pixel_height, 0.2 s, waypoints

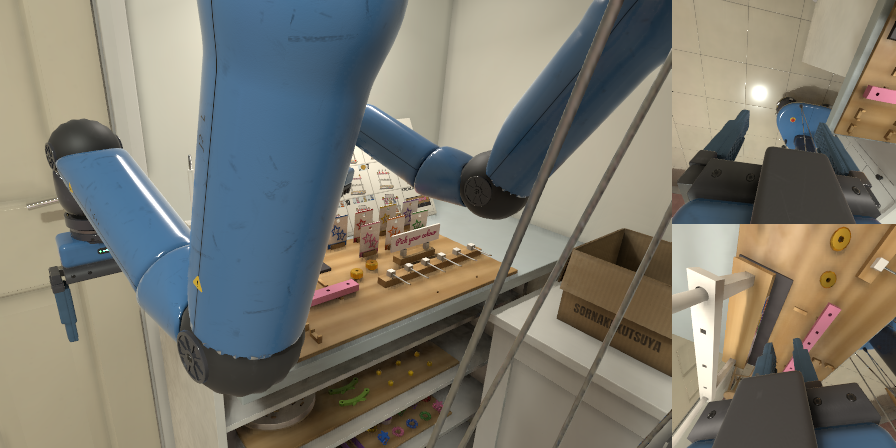R -34 336 844, -21 98 -2, 91 19 -37, 27. L -287 351 527, 0 100 0, 82 0 57, 94. Base. Camera 483, 1 37 93, 100 -2 0

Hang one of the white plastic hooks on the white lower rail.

R325227136511486498500 L115315132 B500500500
